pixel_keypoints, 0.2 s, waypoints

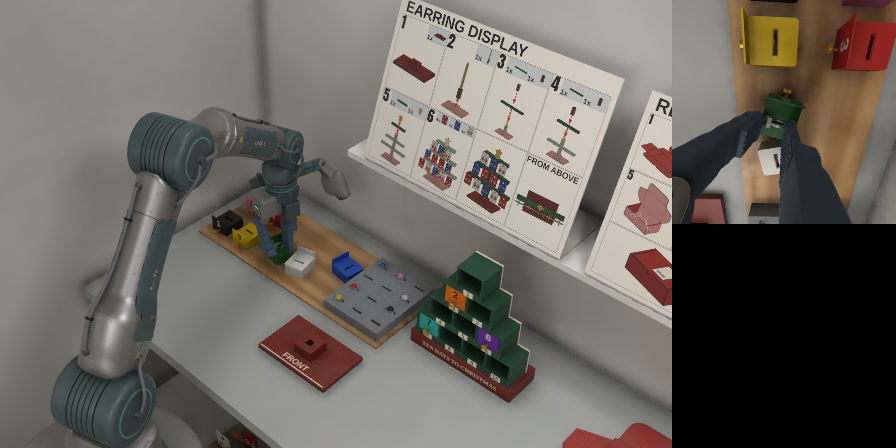R -107 43 1935, 1 78 62, 85 -34 41, 27. Base. Camera 1277, 0 -78 -62

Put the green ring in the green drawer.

R446462499440535500457525499 B500501500
